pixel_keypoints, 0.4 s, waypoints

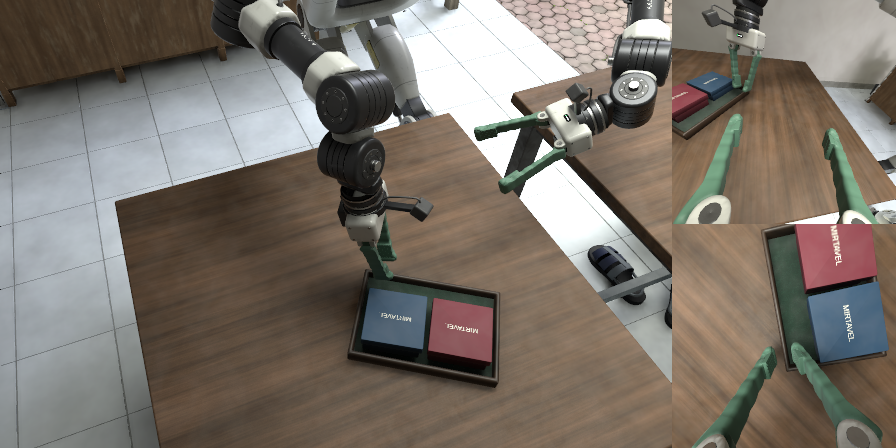R 85 69 946, 25 66 71, -22 76 -62, 24. L 289 -121 998, -90 37 23, -15 -77 63, 124. Camera 825, 0 -63 -77

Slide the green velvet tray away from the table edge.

R521434463541476485531543447 L719360500642362500668443500
